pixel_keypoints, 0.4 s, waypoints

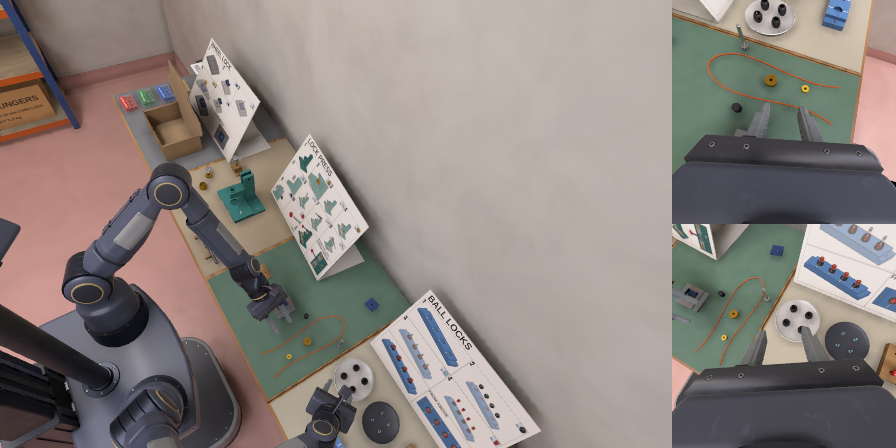R 8 441 1036, 20 -9 98, 89 43 -14, 50. L -164 309 1201, 43 81 39, -67 58 -47, 40. Base. Camera 1253, 12 -53 -84

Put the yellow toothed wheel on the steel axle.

R492784500 L430637487440691485455672484 B500500500
